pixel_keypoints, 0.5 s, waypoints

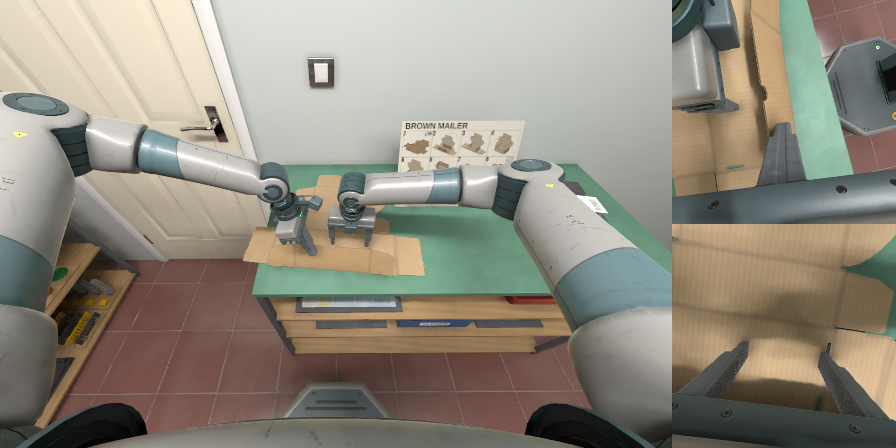R 46 57 802, 1 53 85, 100 7 -6, 100. L -70 80 710, 27 66 70, -11 75 -66, 0. Base. Head 0 50. Camera 667, 0 -64 -77

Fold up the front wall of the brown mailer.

R514498510495524509531528509 L462498570476539562477531561 B500499500
